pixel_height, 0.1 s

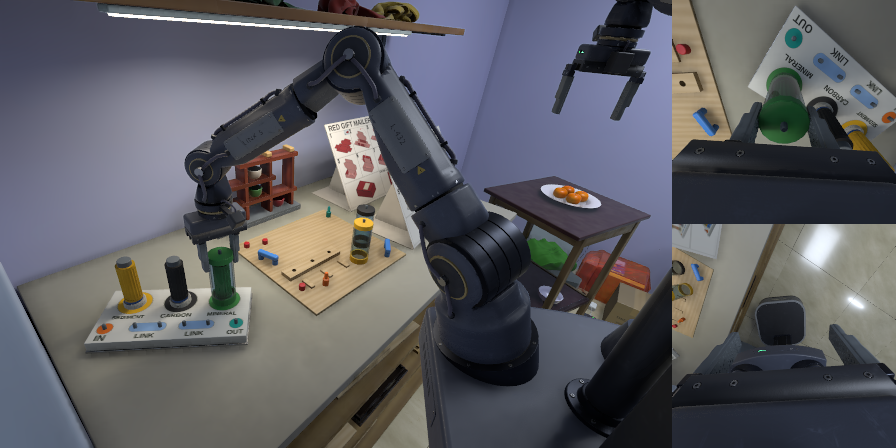R 541 117 749, 0 100 0, 99 0 -13, 110. L -212 465 604, 0 100 0, -79 0 -62, 53. Base. Camera 603, 4 50 86, 100 -8 0

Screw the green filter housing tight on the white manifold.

R586110486500500500500 L219261136500560500496
